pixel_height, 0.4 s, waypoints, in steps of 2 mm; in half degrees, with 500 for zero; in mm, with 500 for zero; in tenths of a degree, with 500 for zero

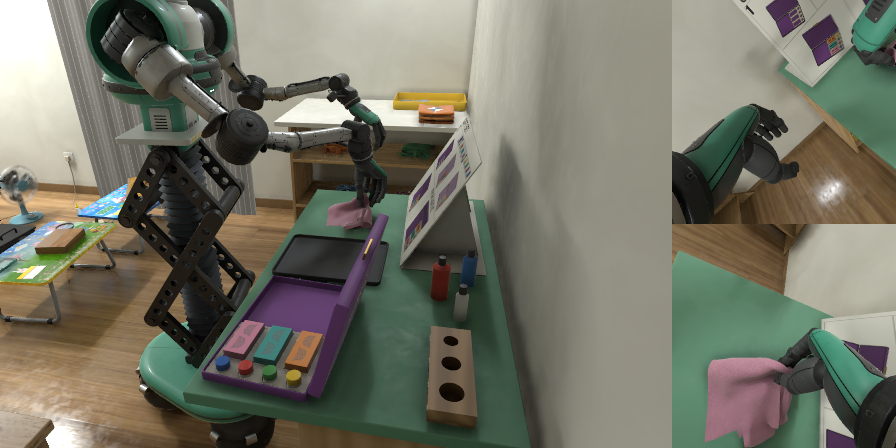R 69 523 1190, -12 95 -27, 58 29 76, 0, tips 14 35 125, 22 49 125, 5 50 126, -12 47 122, -28 57 108. L 93 433 1453, -1 100 2, -92 -2 40, 51, tips 14 -13 124, 21 -79 126, 4 -79 125, -12 -80 121, -27 -82 109. Base. Camera 1358, -1 45 90, 100 2 0

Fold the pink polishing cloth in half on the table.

R364203413497499500500t503524491i498488495m500492496r500500500l500500500 L365144463500500500501t500500501i500500500m500500501r500500500l500500500 B500500500
